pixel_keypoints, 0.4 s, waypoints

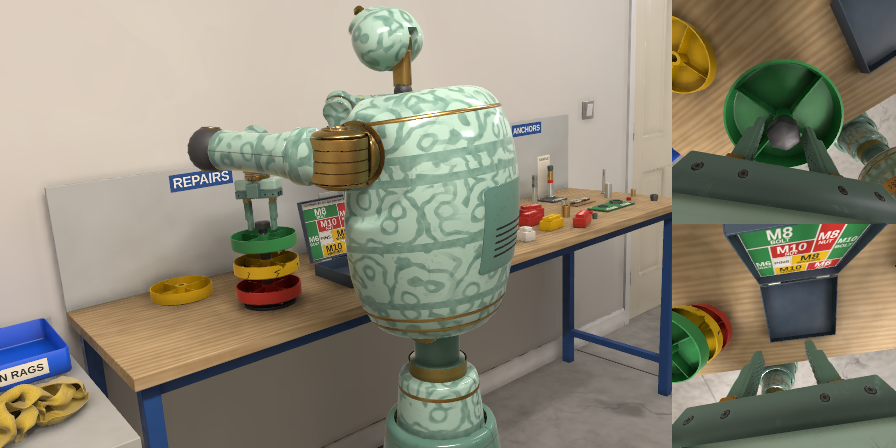R 23 -111 1745, 8 97 21, 76 -20 61, 57. L -188 3 1611, 8 98 21, 96 -2 -27, 52. Base. Camera 532, -8 -97 -21

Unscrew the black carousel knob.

R504374500497442500517436500 L421431500429504485423497515 B500500500
